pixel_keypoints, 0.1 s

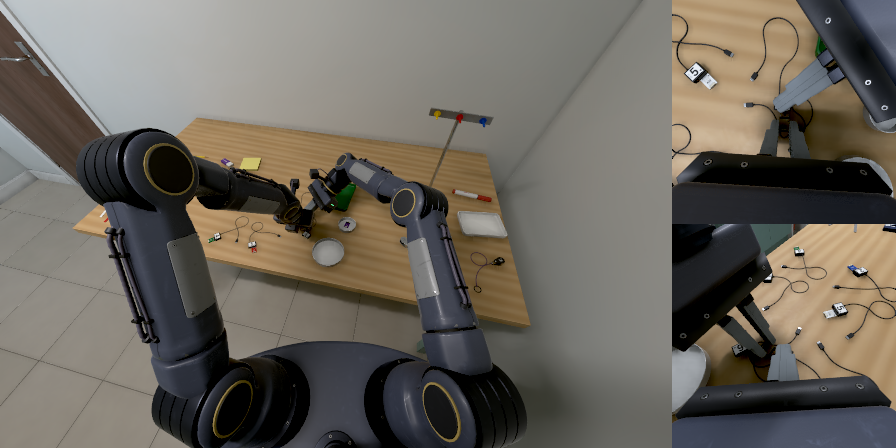R -109 -30 820, -68 66 32, -44 -72 54, 0. L -115 5 802, 8 26 96, 98 16 -12, 14. Camera 652, 0 -61 -79

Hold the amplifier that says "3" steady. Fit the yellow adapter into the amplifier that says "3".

R491453510470495508466486515 L456484503468501504462499502
